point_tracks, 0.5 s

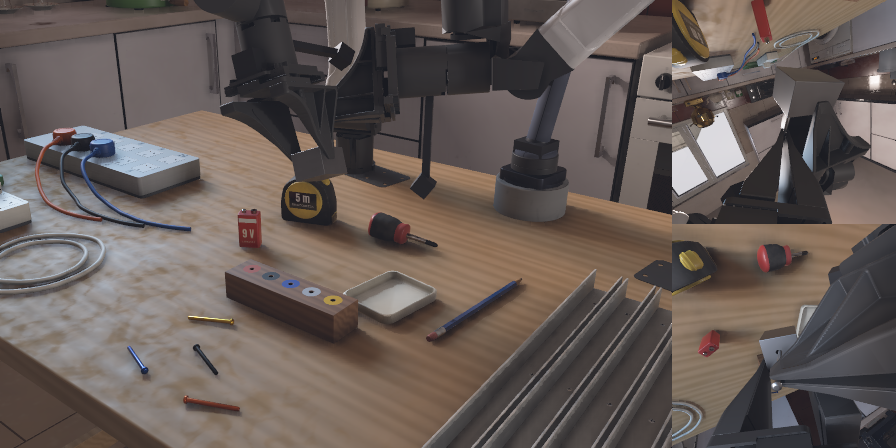R -26 -81 801, 22 97 2, 83 -18 -53, 40. L -16 -126 818, -99 5 12, -12 -4 -99, 3. Camera 377, 0 -92 -39
0: (289.3, 49.6, 0.798)
1: (291.8, 158.2, 0.817)
2: (334.4, 146.3, 0.786)
10: (424.6, 108.7, 0.804)
11: (319.8, 113.5, 0.807)
12: (322.6, 117.2, 0.830)

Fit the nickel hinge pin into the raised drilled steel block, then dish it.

0: (289.1, 49.7, 0.798)
1: (294.8, 157.5, 0.814)
2: (330.2, 147.5, 0.788)
10: (423.3, 112.1, 0.804)
11: (318.8, 117.9, 0.808)
12: (321.2, 121.2, 0.828)
